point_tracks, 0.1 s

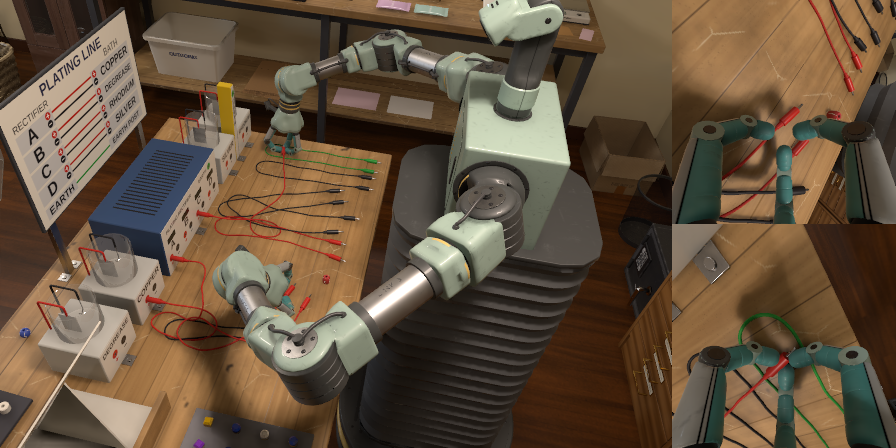R -156 -218 1648, -15 73 66, 95 -6 29, 10, tips 0 -14 132, 12 8 131, -8 8 131. L -120 153 1218, 24 24 94, 42 -90 12, 23, tips 0 19 132, 17 -10 133, -17 -10 132. Base. Camera 1829, 6 -72 -69
0: (287.1, 116.5, 1.569)
1: (278.3, 151.0, 1.643)
2: (288.2, 150.7, 1.652)
3: (0.000, -0.014, 0.132)
4: (0.012, 0.008, 0.131)
5: (-0.008, 0.008, 0.131)
10: (261.6, 284.4, 1.105)
11: (285.5, 282.9, 1.221)
12: (277.1, 300.5, 1.215)
13: (0.000, 0.019, 0.132)
14: (0.017, -0.010, 0.133)
15: (-0.017, -0.010, 0.132)
base: (0.000, 0.000, 0.000)

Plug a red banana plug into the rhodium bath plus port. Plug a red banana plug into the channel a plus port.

0: (287.2, 116.9, 1.569)
1: (280.1, 151.3, 1.645)
2: (286.6, 151.2, 1.651)
3: (0.000, -0.009, 0.128)
4: (0.006, 0.003, 0.127)
5: (-0.004, 0.003, 0.126)
10: (261.6, 284.4, 1.105)
11: (285.5, 282.9, 1.221)
12: (277.1, 300.6, 1.215)
13: (0.000, 0.020, 0.133)
14: (0.018, -0.010, 0.133)
15: (-0.017, -0.009, 0.132)
